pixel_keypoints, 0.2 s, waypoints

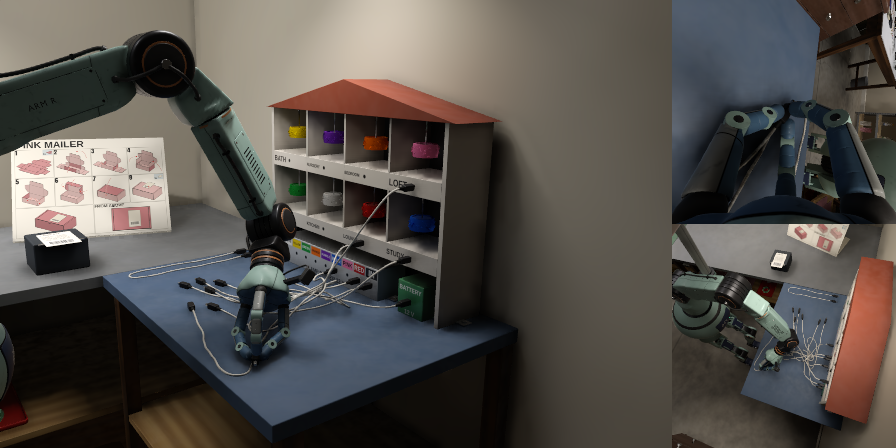R -127 206 960, -2 81 -58, -87 -30 -39, 10, tips 0 -8 146, 13 8 146, -10 12 147. Base. Camera 454, 1 -97 -24

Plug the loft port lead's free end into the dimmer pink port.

R430578500430675498420671502t500512493i500500500m510483491 B500500500
